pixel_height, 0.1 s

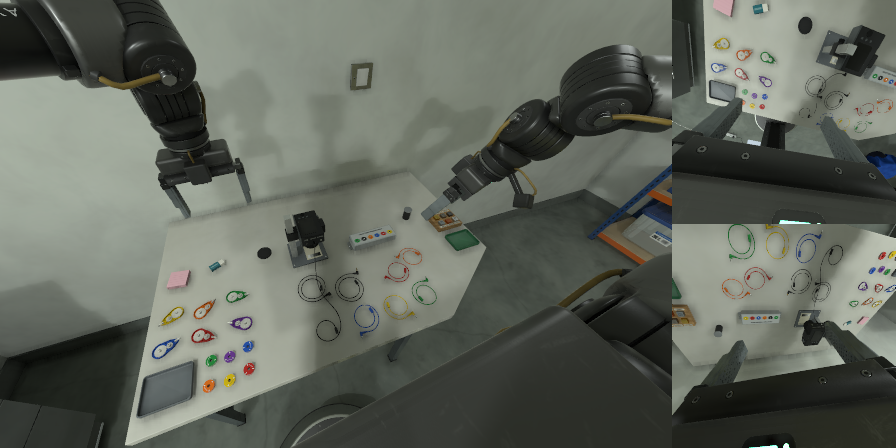R 241 355 405, -37 91 18, -73 -17 -66, 110. L -246 318 371, 0 100 0, 92 0 39, 110. Camera 728, 0 72 70, 100 0 0

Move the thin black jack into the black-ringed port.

R430207357517486513500 L216202409
